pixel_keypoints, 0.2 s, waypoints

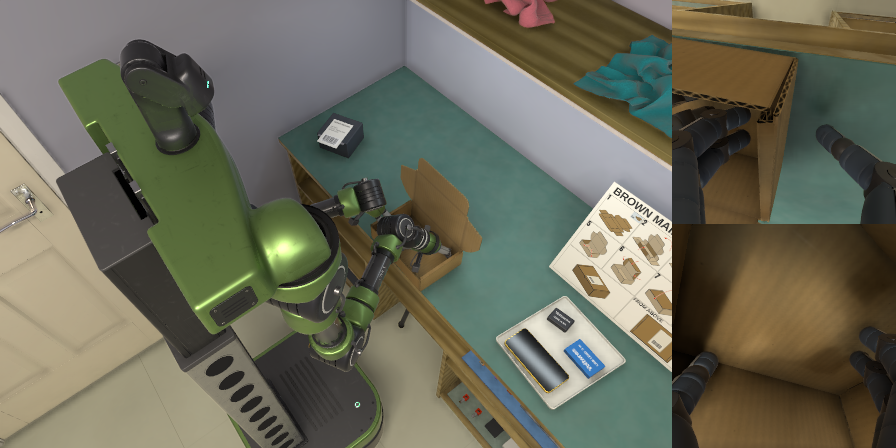R 263 76 1554, 19 21 96, -95 -21 24, 117, tips 0 -67 145, 12 70 145, -12 65 147. L 149 -4 1605, 43 49 76, -53 -54 65, 56, tips 0 36 145, 12 -36 146, -12 -37 147. Base. Camera 2121, -11 -56 -82

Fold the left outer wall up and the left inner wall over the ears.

R587530508609547508566533506t500502500i500495502m500500500 L533466501540486502556508499t500503500i500498500m500499500 B500500500
